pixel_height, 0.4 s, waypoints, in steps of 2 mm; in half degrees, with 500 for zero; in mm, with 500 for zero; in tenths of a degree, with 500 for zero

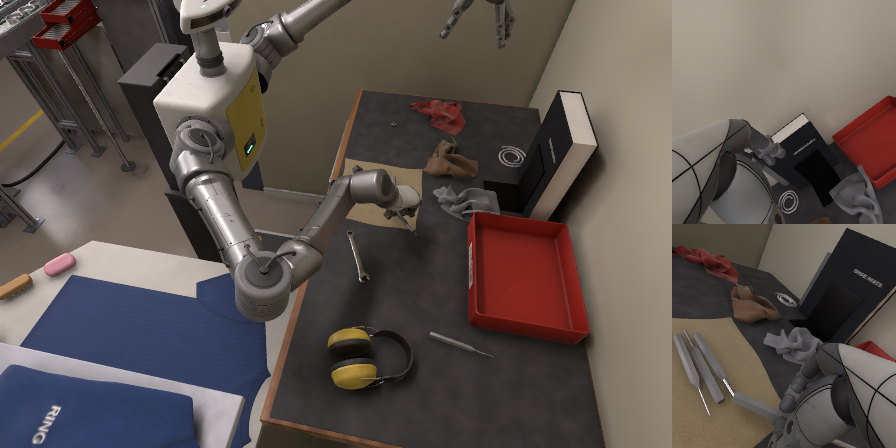R 167 837 700, -2 99 13, 92 -3 38, 0, tips 18 40 122, 19 62 124, 7 49 68, -11 46 61. L 296 412 849, 0 100 0, -98 0 21, 104, tips 9 10 133, 25 -112 135, 6 -113 135, -11 -113 131. Base. Camera 1820, -1 78 62, 100 1 0

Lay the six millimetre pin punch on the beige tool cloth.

R394187491505547503501t500507497i501493497m500500500r500499501 L472036704500500500500 B500500500
